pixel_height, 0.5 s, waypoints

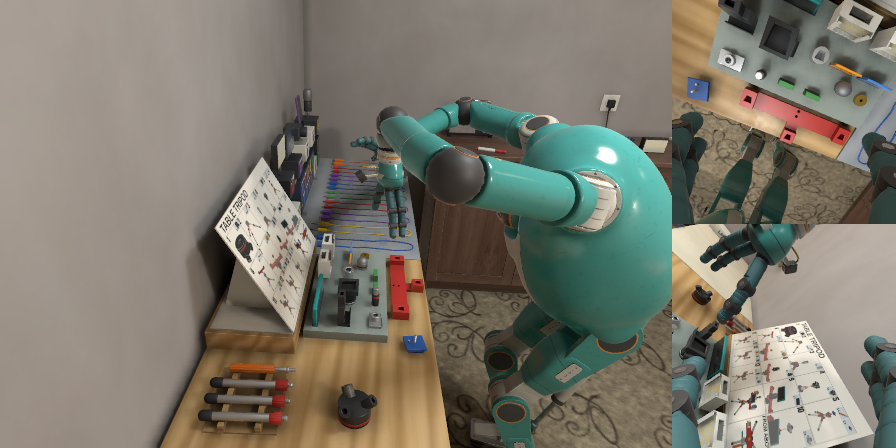R 101 442 1178, -46 3 -89, -50 -83 23, 126, tips 0 -75 146, 12 74 147, -12 74 147. L 129 501 976, 0 100 -1, -27 1 96, 126, tips 0 75 145, 12 -74 147, -12 -74 147. Base. Camera 747, 1 47 88, 100 -1 0

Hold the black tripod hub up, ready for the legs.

R400182253518456501500t500500500i500500500m500500500 L385216247
